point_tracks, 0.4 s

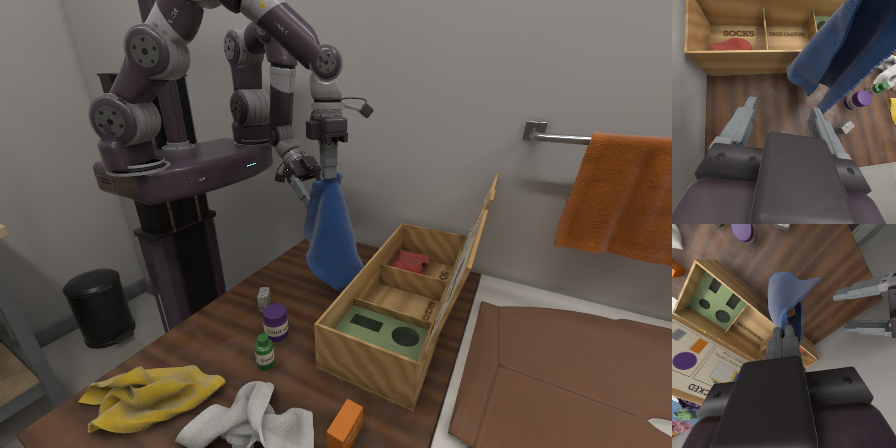R -16 -118 728, 1 91 41, -44 -36 82, 4. L -47 -71 895, 51 85 -14, -68 30 -67, 75. Base. Camera 532, -1 -91 -41
0: (326.8, 116.5, 0.679)
1: (330.1, 172.8, 0.718)
2: (325.6, 170.3, 0.738)
10: (297.1, 162.7, 0.912)
11: (305.8, 201.9, 0.863)
12: (330.0, 193.6, 0.927)
base: (0.000, 0.000, 0.000)

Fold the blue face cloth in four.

0: (326.8, 116.4, 0.679)
1: (329.7, 172.5, 0.720)
2: (326.0, 170.5, 0.736)
